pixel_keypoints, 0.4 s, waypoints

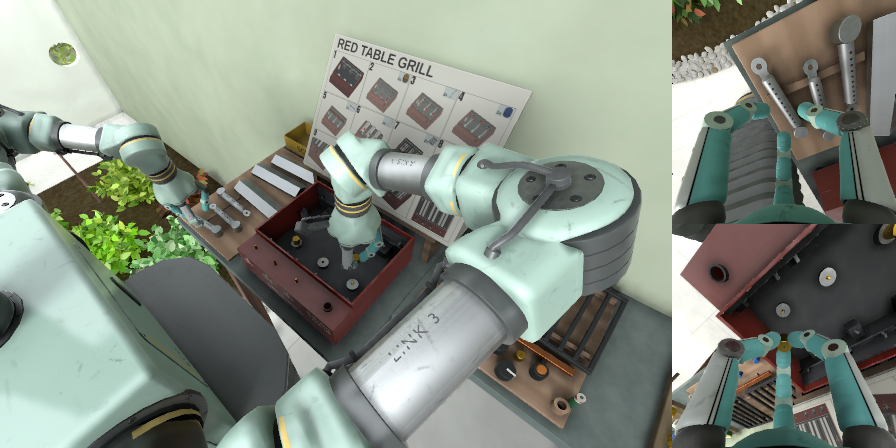R 39 66 666, 7 65 76, 34 -73 59, 11, tips 0 -13 146, 12 7 146, -12 6 146. L -359 -25 865, 13 56 82, 57 -72 40, 38, tips 0 27 147, 23 -13 146, -23 -13 146. Base. Camera 676, -7 -64 -77

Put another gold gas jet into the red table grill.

R480475604486537596486526586t500512494i485492490m516492490 L336439500t500500499i500500500m500500500 B500500500
